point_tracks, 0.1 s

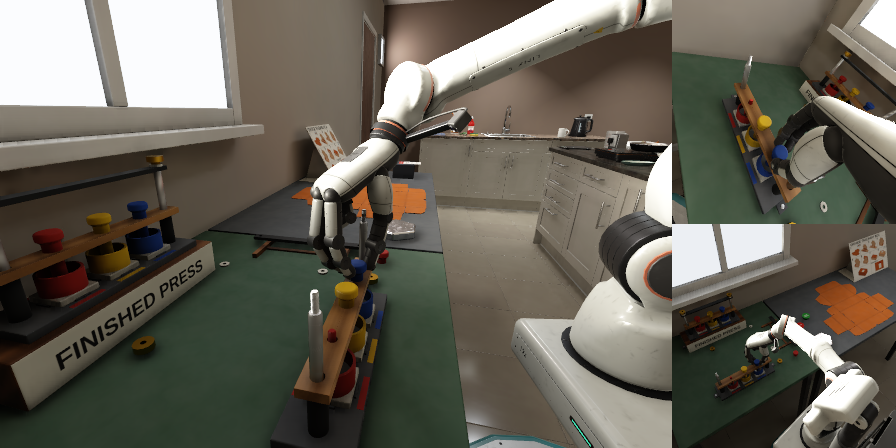R 31 60 514, 5 98 21, -90 13 -41, 21, tips 21 43 176, 34 85 178, 9 85 177, -15 61 79, -31 60 72. Base. Camera 337, 0 -95 -33
0: (351.7, 184.4, 0.489)
1: (365.7, 258.6, 0.522)
2: (342.9, 263.2, 0.506)
3: (0.021, 0.043, 0.176)
4: (0.034, 0.085, 0.178)
5: (0.009, 0.085, 0.177)
6: (-0.015, 0.061, 0.079)
7: (-0.031, 0.060, 0.072)
base: (0.000, 0.000, 0.000)

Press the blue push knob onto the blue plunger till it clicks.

0: (351.9, 184.7, 0.490)
1: (361.9, 259.5, 0.520)
2: (347.6, 262.5, 0.510)
3: (0.023, 0.060, 0.171)
4: (0.033, 0.075, 0.175)
5: (0.008, 0.077, 0.174)
6: (-0.014, 0.061, 0.079)
